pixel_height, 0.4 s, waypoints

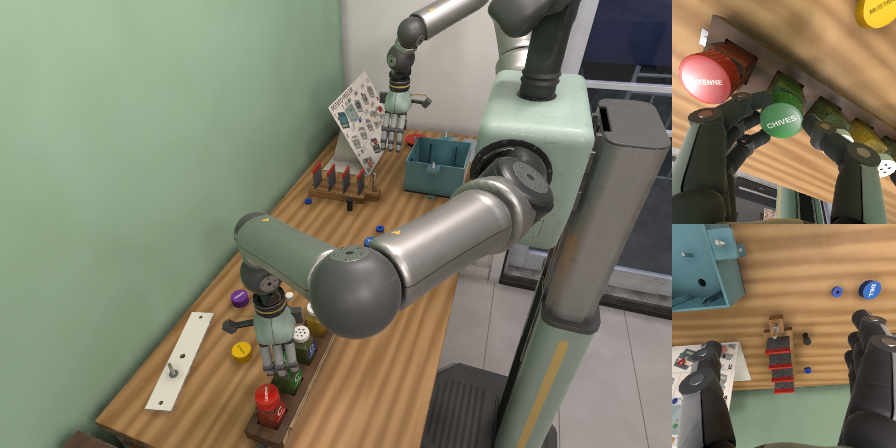R 158 589 1220, -1 100 0, -37 0 -93, 126, tips 0 -75 145, 23 74 147, 0 74 147, -23 74 147. L -145 739 536, 4 100 -3, -9 3 100, 40, tips 0 27 144, 23 -20 145, 0 -30 147, -23 -21 145. Base. Camera 859, -3 60 80, 100 5 0

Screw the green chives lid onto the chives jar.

R396135269499500499500 L284358118501594500485t500489497i500501499m500515497r500502499 B500500500
